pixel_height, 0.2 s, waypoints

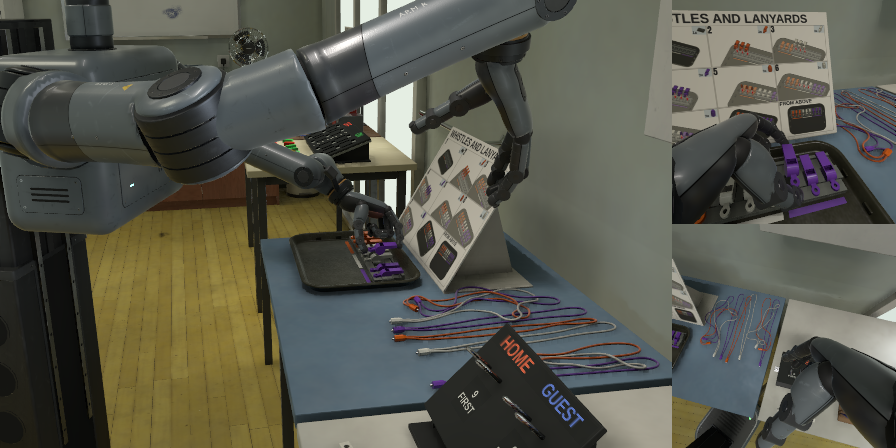R 146 173 825, -57 75 35, 79 61 0, 96, tips 17 -13 122, 29 106 123, 6 107 125, -18 107 121. L 93 500 1441, 17 82 -54, -96 2 -27, 39, tips 16 -9 123, 27 -84 125, 6 -44 71, -13 -40 63. Base. Camera 558, 0 30 95, 100 1 0

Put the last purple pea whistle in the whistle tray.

R458154385t500500500i500500500m500500500r500500500 L380247051500500500497t500498500i500502500m500500500r500500500 B500500500
